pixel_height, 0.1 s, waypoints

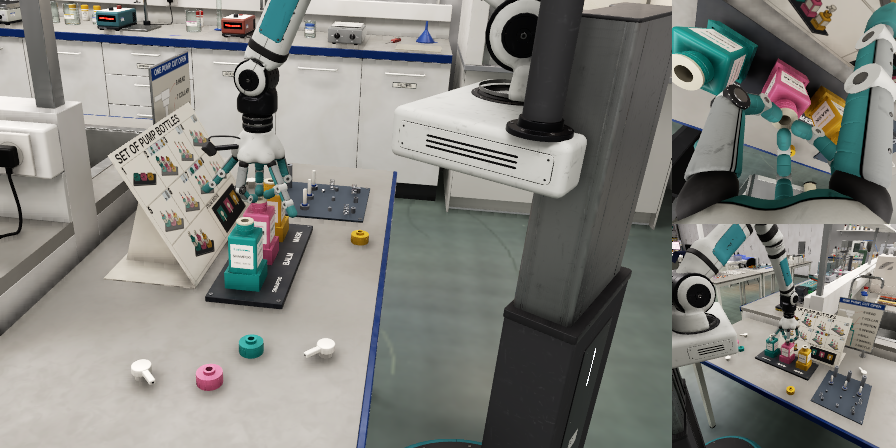R -140 493 1184, 0 100 0, 52 0 86, 18, tips 0 -17 132, 108 -35 133, 10 14 133, -10 14 132, -108 -35 134. Base. Camera 633, 2 42 91, 100 -4 0

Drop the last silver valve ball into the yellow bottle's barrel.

R258198140500501501501t500499500i504499496m500499500r500500500l496499496 B501500500
